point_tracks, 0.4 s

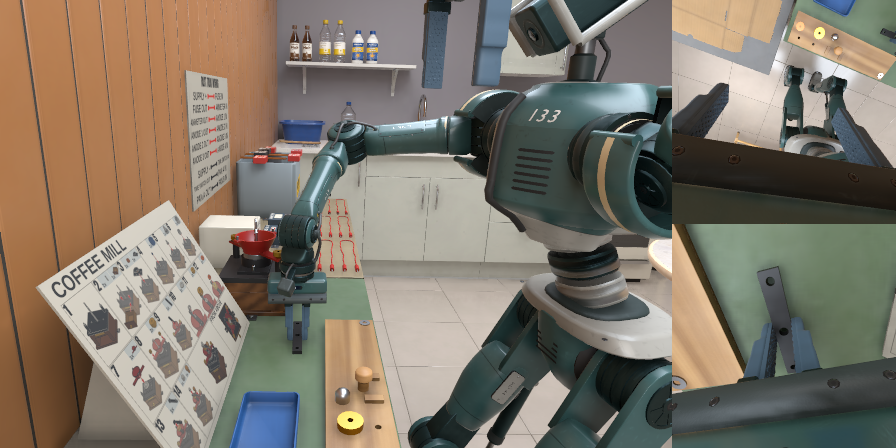R -77 216 909, -2 96 27, -100 -1 -7, 18. L 112 -140 429, -3 96 27, -16 -27 95, 110. Base. Camera 1224, 3 -96 -26
0: (296.6, 275.3, 0.877)
1: (305.9, 331.6, 0.910)
2: (286.9, 331.8, 0.907)
10: (468.4, -72.0, 0.397)
11: (429.9, 76.0, 0.491)
12: (488.1, 69.6, 0.367)
base: (0.000, 0.000, 0.000)

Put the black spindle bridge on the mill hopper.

0: (297.1, 252.8, 0.875)
1: (302.1, 310.1, 0.907)
2: (291.8, 310.1, 0.907)
